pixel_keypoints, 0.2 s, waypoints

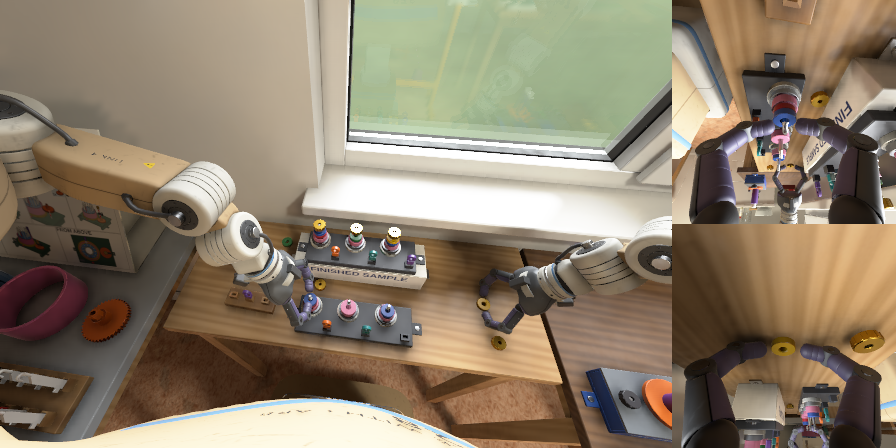R 321 179 595, -40 49 78, -22 77 -60, 35, tips 0 -26 130, 0 25 131. L -51 152 545, 40 56 73, 1 -80 61, 21, tips 0 20 130, 0 -18 130. Base. Camera 582, 0 -61 -79

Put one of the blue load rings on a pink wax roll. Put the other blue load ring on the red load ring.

R695595499642600503645639496t500500500i500501500 L427566486465588491461624480t500504500i500495500 B500500500
